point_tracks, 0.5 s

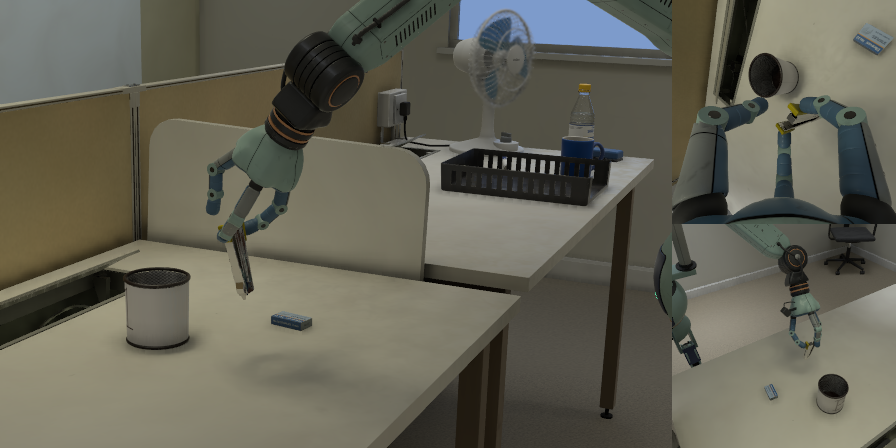R -140 -4 1414, -50 72 48, 69 67 -28, 42, tips 0 -29 146, 25 15 147, -25 15 146. Camera 511, 2 -97 -23
0: (272.0, 152.1, 1.357)
1: (213.6, 204.7, 1.423)
2: (244.5, 236.0, 1.406)
3: (0.000, -0.029, 0.146)
4: (0.025, 0.015, 0.147)
5: (-0.025, 0.015, 0.146)

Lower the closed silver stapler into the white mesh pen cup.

0: (221.9, 117.9, 1.394)
1: (158.3, 171.1, 1.443)
2: (189.1, 199.5, 1.436)
3: (0.000, -0.029, 0.147)
4: (0.022, 0.014, 0.146)
5: (-0.022, 0.014, 0.146)
